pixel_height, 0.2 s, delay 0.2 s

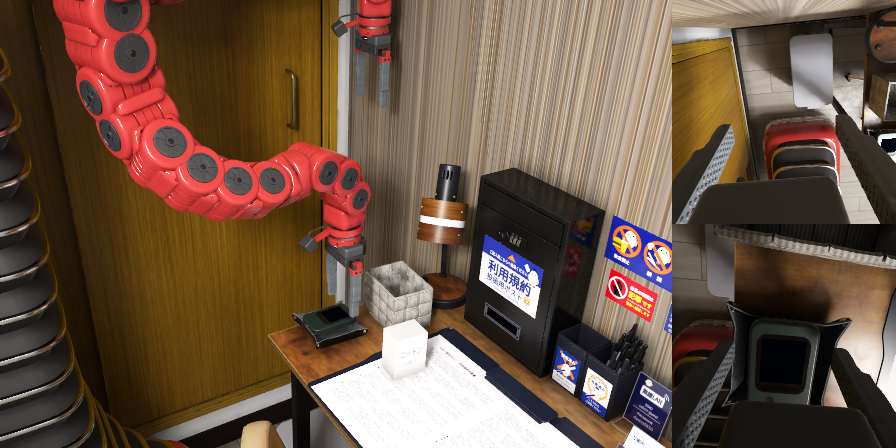R 20 741 1101, 0 100 0, 50 0 -87, 76. L 81 425 1429, 0 100 0, 50 0 -87, 80. Camera 810, 0 46 89, 100 -1 0

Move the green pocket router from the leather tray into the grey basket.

R342310041500500500500 L370095385
